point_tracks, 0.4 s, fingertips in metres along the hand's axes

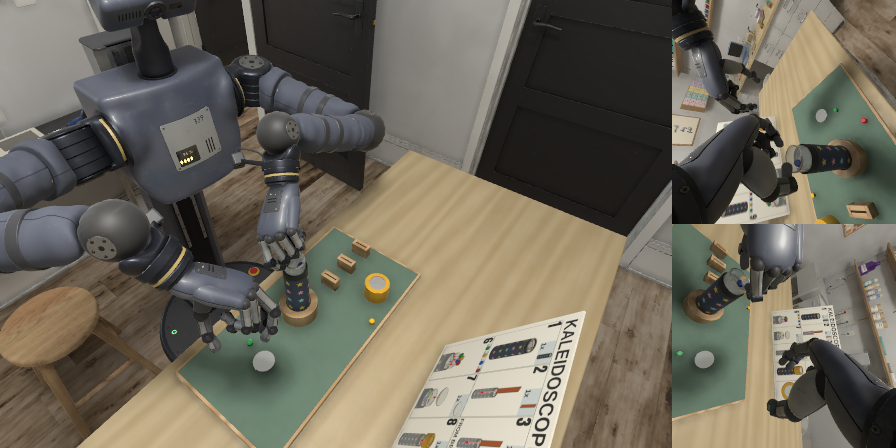R -138 161 557, 11 92 38, 96 -20 22, 54, tips 15 12 125, 24 81 125, 7 81 125, -10 40 66, -21 40 59. L -77 62 703, 37 76 54, 37 -65 66, 14, tips 17 -26 107, 17 -68 108, 6 -44 74, -10 -40 66, -22 -39 60. Camera 730, 1 -71 -70
0: (220.6, 261.2, 0.512)
1: (212.6, 341.8, 0.549)
2: (264.6, 328.2, 0.565)
3 thumb: (0.015, 0.012, 0.125)
4 index: (0.024, 0.081, 0.125)
5 middle: (0.007, 0.081, 0.125)
6 ring: (-0.010, 0.040, 0.066)
7 little: (-0.021, 0.040, 0.059)
10: (261.4, 205.6, 0.639)
11: (296.9, 250.5, 0.715)
12: (288.6, 264.0, 0.692)
13 thumb: (0.017, -0.026, 0.107)
14 index: (0.017, -0.068, 0.108)
15 middle: (0.006, -0.044, 0.074)
16 ring: (-0.010, -0.040, 0.066)
17 little: (-0.022, -0.039, 0.060)

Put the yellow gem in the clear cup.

0: (220.7, 261.1, 0.512)
1: (212.4, 341.8, 0.549)
2: (264.8, 328.1, 0.565)
10: (301.8, 205.0, 0.636)
11: (332.3, 255.7, 0.702)
12: (320.8, 267.7, 0.682)
13 thumb: (0.018, -0.026, 0.107)
15 middle: (0.006, -0.044, 0.073)
17 little: (-0.021, -0.039, 0.059)
